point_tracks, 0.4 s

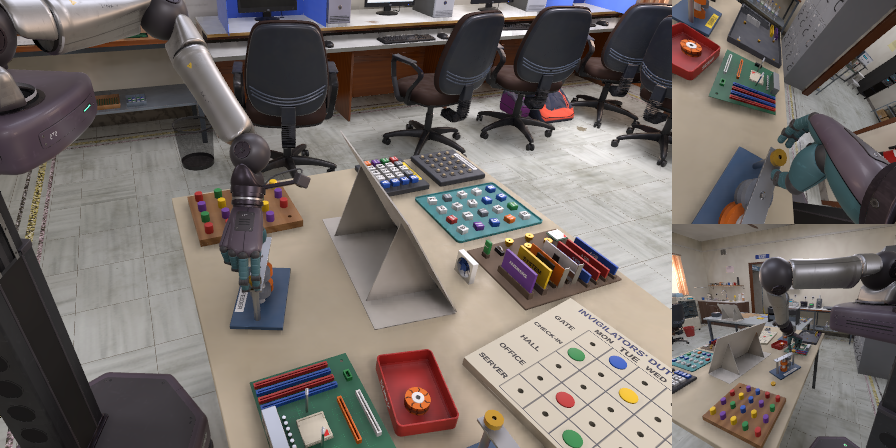R -158 101 924, -3 82 57, -3 57 -82, 41, tips 12 19 124, 24 74 126, 6 75 125, -10 40 58, -21 39 53. Camera 749, 4 -82 -57
0: (249.4, 224.5, 0.855)
1: (256.5, 264.7, 0.949)
2: (251.1, 285.4, 0.899)
3: (0.012, 0.019, 0.124)
4: (0.024, 0.074, 0.126)
5: (0.006, 0.075, 0.125)
6: (-0.010, 0.040, 0.058)
7: (-0.021, 0.039, 0.053)

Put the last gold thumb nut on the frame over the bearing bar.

0: (246.8, 199.8, 0.860)
1: (250.9, 242.1, 0.954)
2: (251.7, 261.6, 0.904)
3: (0.015, 0.018, 0.124)
4: (0.023, 0.075, 0.126)
5: (0.006, 0.076, 0.125)
6: (-0.010, 0.040, 0.063)
7: (-0.021, 0.039, 0.057)
